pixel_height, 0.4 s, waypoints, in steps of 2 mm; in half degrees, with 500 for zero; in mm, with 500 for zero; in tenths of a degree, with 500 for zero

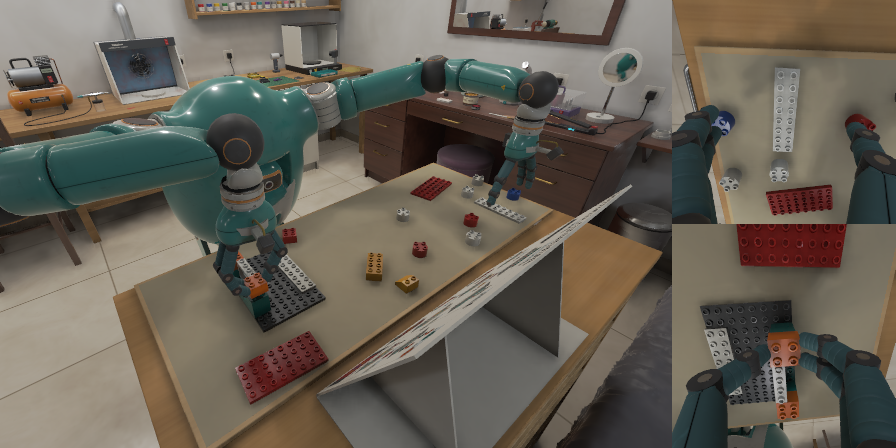R -143 392 423, -4 100 -3, -81 -5 -58, 25, tips 0 -21 145, 12 21 146, -12 22 146. L 417 410 746, 0 100 0, -80 0 -60, 126, tips 0 74 146, 12 -73 147, -12 -73 147. Base. Camera 1334, -1 56 83, 100 2 0

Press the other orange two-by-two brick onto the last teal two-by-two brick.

R253282465500500501485t500528487i500477491m500478491 L508189462500500500470t500484499i500519499m500519499 B500500500
